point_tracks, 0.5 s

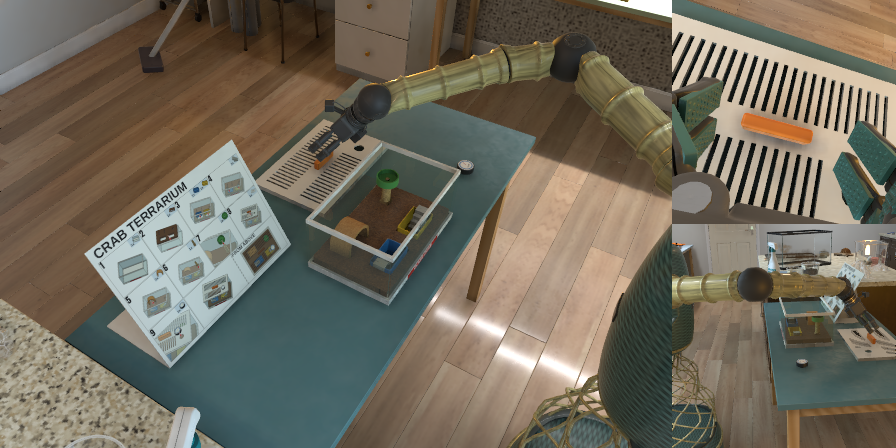R -24 -223 1655, -51 33 80, 54 -60 59, 103. Base. Camera 1102, 0 -71 -71
0: (349.5, 121.4, 1.560)
1: (313.7, 153.5, 1.619)
2: (338.2, 130.2, 1.691)
base: (0.000, 0.000, 0.000)

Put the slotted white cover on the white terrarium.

0: (345.5, 128.1, 1.583)
1: (310.3, 159.5, 1.642)
2: (334.7, 136.2, 1.714)
